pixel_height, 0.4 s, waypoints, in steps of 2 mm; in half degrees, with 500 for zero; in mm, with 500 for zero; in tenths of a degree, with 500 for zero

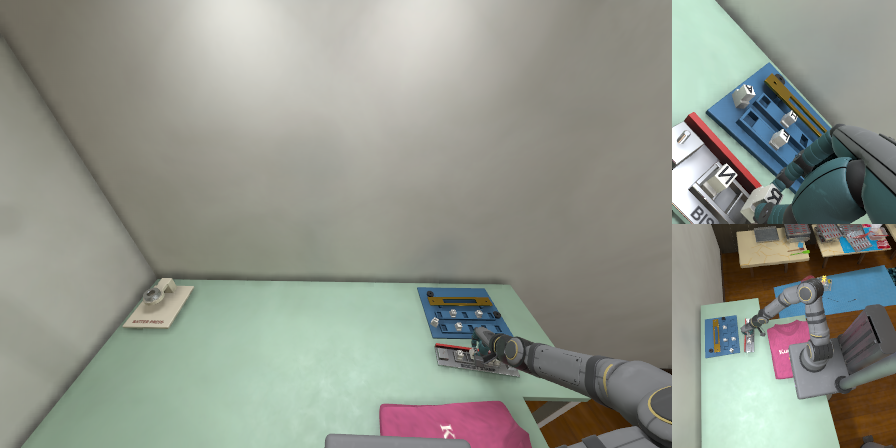R 412 712 357, 2 100 1, 12 -1 99, 5, tips 14 25 104, 14 48 106, 5 37 53. Base. Camera 1576, 0 58 81, 100 0 0

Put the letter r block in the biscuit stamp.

R474350427500500500495t501511497i501490497m500499501 B499501500
